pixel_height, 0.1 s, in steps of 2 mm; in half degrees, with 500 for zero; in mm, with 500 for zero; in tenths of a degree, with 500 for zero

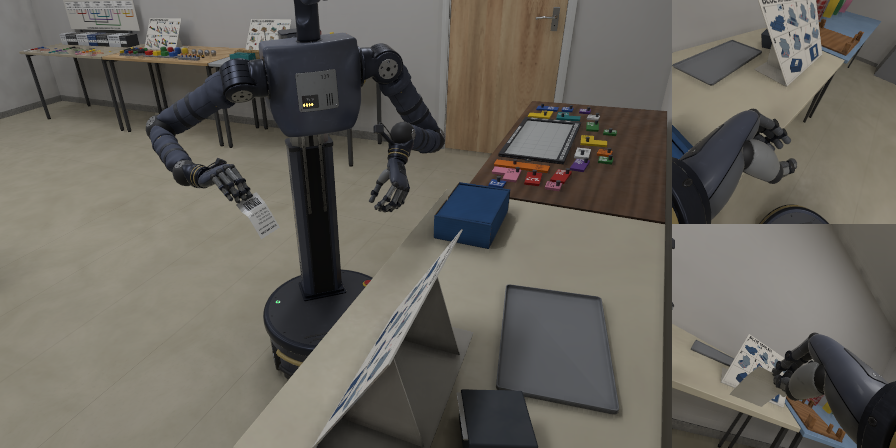R -272 564 1210, 66 56 -51, 44 -83 -34, 0, tips 17 39 124, 25 49 125, 4 51 125, -12 44 120, -28 49 109. L 76 661 1324, -63 76 -16, -41 -15 90, 24, tips 16 -27 125, 21 -66 126, 4 -66 125, -12 -67 121, -27 -69 109. Base. Camera 1543, -3 48 88, 100 6 0

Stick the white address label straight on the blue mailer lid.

R244195489500500500500t505518493i494487494m501493496r500500500l500500500 L375201441500500500501t500500500l500500500 B500500573
